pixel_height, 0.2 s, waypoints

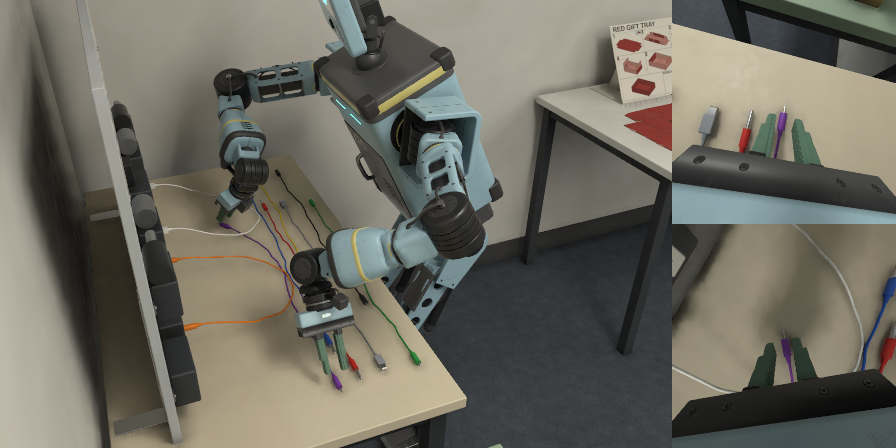R -338 963 1598, -47 82 32, 57 1 82, 24. L -29 962 993, 20 82 -53, -94 0 -35, 24. Base. Camera 1007, -1 53 85, 100 3 0

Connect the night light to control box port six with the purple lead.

R224218028499499499500 L335372029500500500500 B500500500
